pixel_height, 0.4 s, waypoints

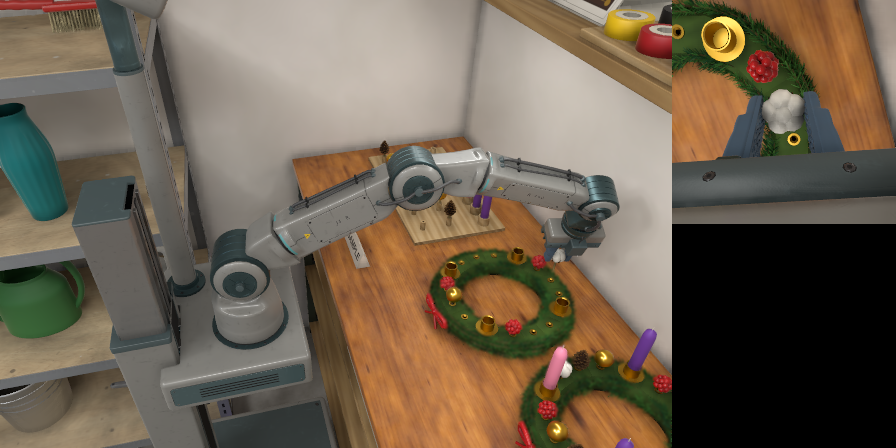R 480 794 900, 1 94 34, 100 0 -2, 31. Base. Camera 909, -1 61 79, 100 2 0

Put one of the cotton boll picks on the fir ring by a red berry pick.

R556259104500500500497 B500500500
